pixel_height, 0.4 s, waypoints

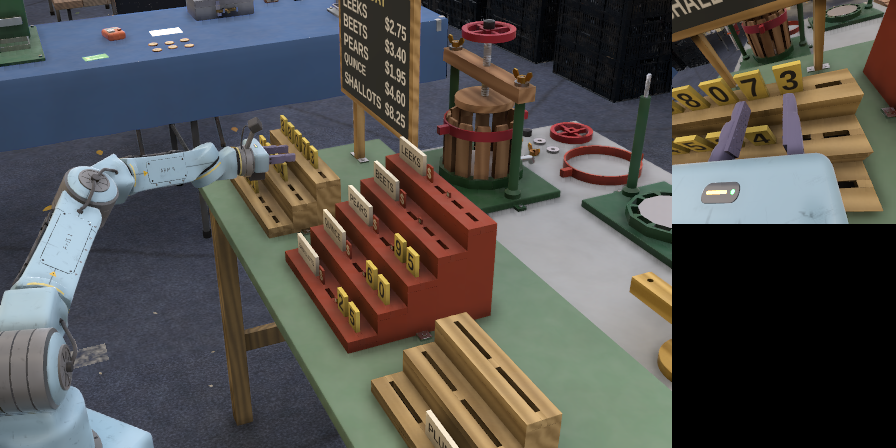R -126 753 1688, 93 8 36, 36 0 -93, 40. Base. Camera 893, -1 48 88, 100 3 0

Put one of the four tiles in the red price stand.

R284158125500499499500 B500500500
